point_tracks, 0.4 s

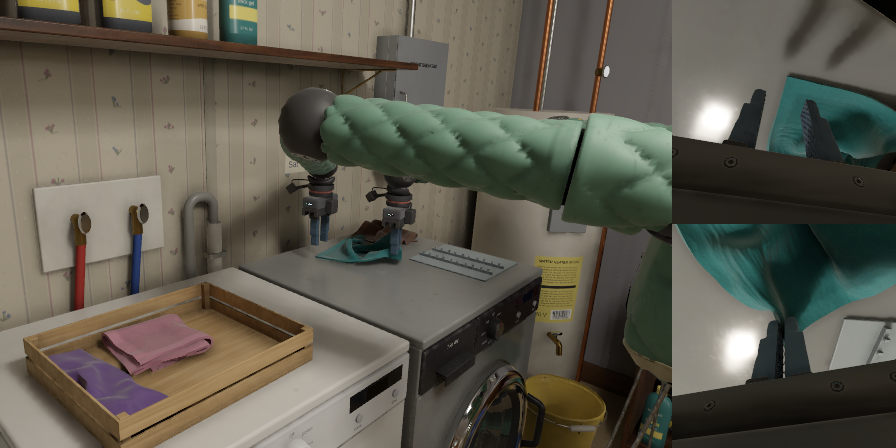R 158 68 1337, -3 97 26, 42 -22 88, 4. L -45 40 1364, -4 97 25, 49 -20 85, 36. Base. Camera 449, 4 -97 -26
0: (397.2, 204.4, 1.306)
1: (392.7, 249.6, 1.326)
2: (395.6, 247.2, 1.347)
10: (319.9, 194.5, 1.334)
11: (323.8, 235.5, 1.388)
12: (313.1, 240.2, 1.340)
base: (0.000, 0.000, 0.000)

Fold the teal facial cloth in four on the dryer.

0: (397.0, 204.5, 1.305)
1: (392.6, 249.6, 1.325)
2: (395.6, 247.1, 1.347)
10: (325.3, 203.5, 1.358)
11: (329.0, 243.4, 1.412)
12: (318.6, 248.3, 1.364)
